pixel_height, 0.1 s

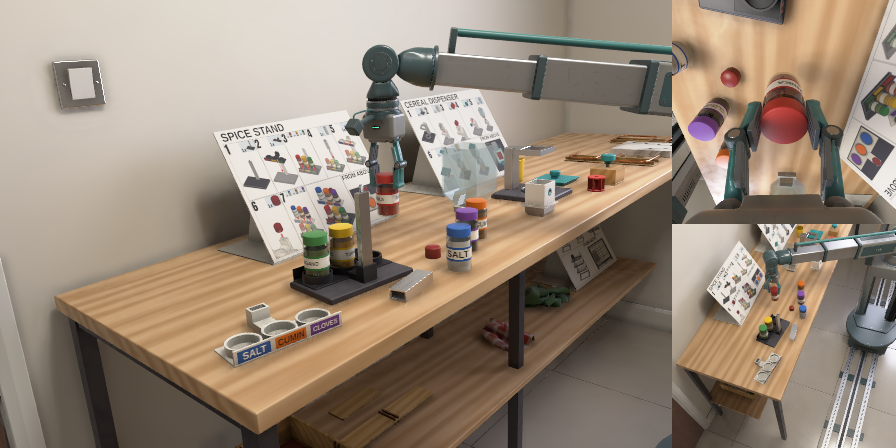R 85 241 1155, 0 100 0, -78 0 63, 44. Base. Camera 391, -2 27 96, 100 7 0

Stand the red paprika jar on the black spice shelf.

R372176172500505500491 B500500500
